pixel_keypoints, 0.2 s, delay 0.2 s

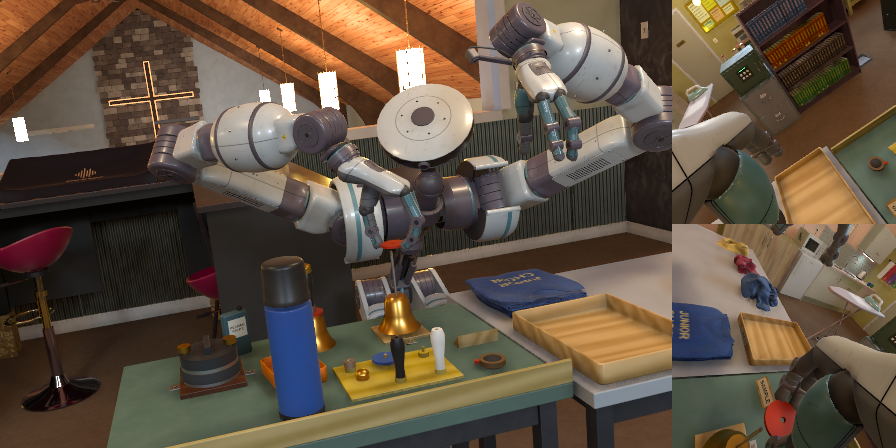R 109 29 1265, 12 97 19, 88 -2 -47, 41, tips 22 27 153, 34 88 154, 9 89 155. L 382 -139 1208, 11 97 19, -19 -17 97, 119, tips 21 14 152, 30 -130 154, 6 -130 154. Base. Camera 483, -11 -97 -19

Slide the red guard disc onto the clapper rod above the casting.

R547432512542523509565523515t501510499i500496499m500495499 L701288500 B500500500
